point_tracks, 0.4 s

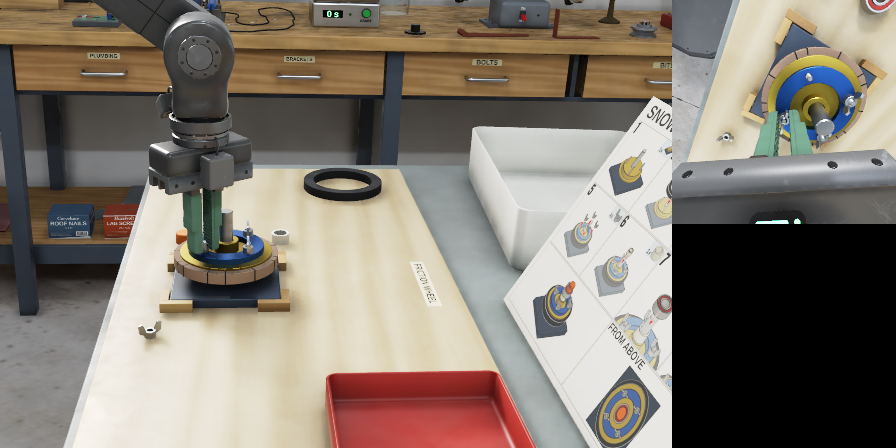R -157 19 1063, -3 93 37, 78 -21 59, 11. Base. Camera 500, 4 -93 -37
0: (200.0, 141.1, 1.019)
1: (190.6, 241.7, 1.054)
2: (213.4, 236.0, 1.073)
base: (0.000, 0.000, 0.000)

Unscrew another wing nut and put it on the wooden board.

0: (199.7, 140.9, 1.019)
1: (198.5, 245.4, 1.044)
2: (205.5, 232.1, 1.082)
